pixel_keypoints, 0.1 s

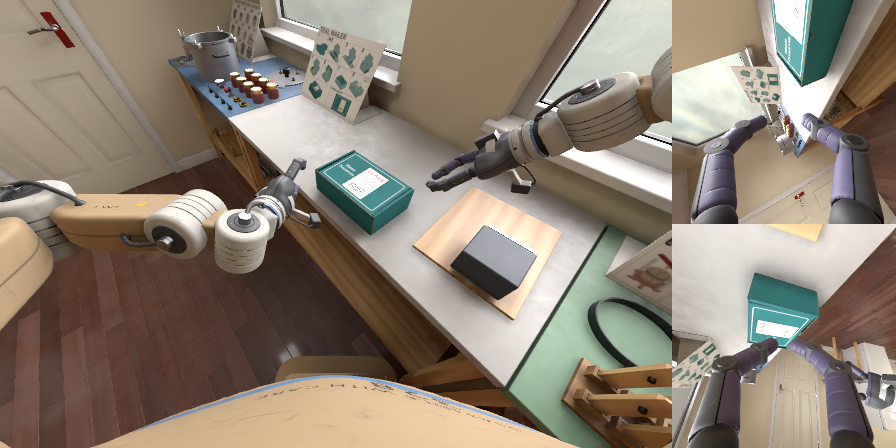R 212 -95 477, -50 17 85, -58 67 -47, 13, tips 0 -15 146, 0 15 146. L -83 -101 499, 19 -53 83, -33 76 56, 39, tips 0 28 146, 0 -28 146. Base. Head 0 52. Camera 1312, 0 -62 -79

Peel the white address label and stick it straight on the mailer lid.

done
